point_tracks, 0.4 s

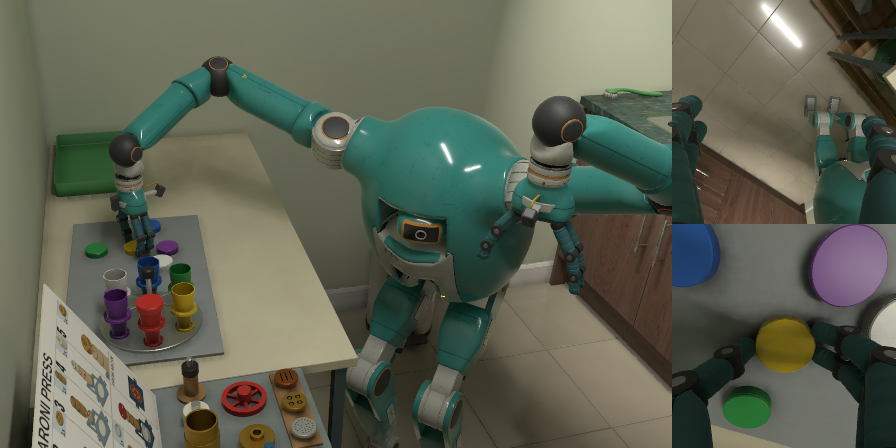R -464 45 1737, -4 87 49, 67 39 -63, 46, tips 0 -32 146, 12 30 147, -12 31 147. L 297 64 1150, -5 87 48, -84 -30 45, 126, tips 0 75 145, 12 -74 147, -12 -74 147. Base. Camera 1692, 5 -87 -49
0: (129.7, 196.3, 1.678)
1: (127.4, 236.6, 1.758)
2: (141.7, 248.1, 1.717)
3: (0.000, -0.032, 0.146)
4: (0.012, 0.030, 0.147)
5: (-0.012, 0.031, 0.147)
10: (543.0, 194.9, 1.092)
11: (484.4, 250.0, 1.183)
12: (575.9, 280.6, 1.117)
13: (0.000, 0.075, 0.145)
14: (0.012, -0.074, 0.147)
15: (-0.012, -0.074, 0.147)
base: (0.000, 0.000, 0.000)

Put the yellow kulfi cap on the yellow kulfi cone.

0: (129.8, 181.8, 1.643)
1: (129.4, 225.2, 1.717)
2: (140.0, 233.3, 1.688)
3: (0.000, -0.006, 0.137)
4: (0.012, 0.012, 0.141)
5: (-0.012, 0.010, 0.141)
10: (543.1, 194.9, 1.092)
11: (484.5, 249.9, 1.183)
12: (576.0, 280.5, 1.117)
